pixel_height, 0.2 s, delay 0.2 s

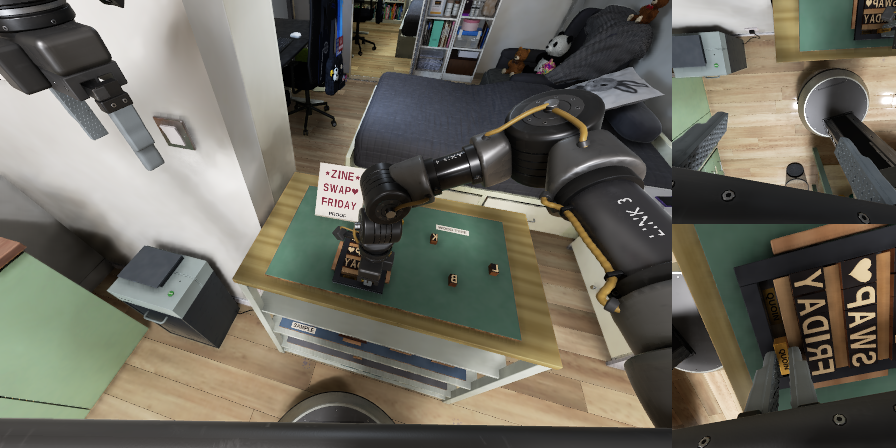R 82 598 320, 0 100 0, 27 0 96, 11. L -266 186 286, 0 100 0, 85 0 -53, 110. Camera 636, 0 77 64, 100 0 0

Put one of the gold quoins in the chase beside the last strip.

R367279026500500500489 L120141449500500500500
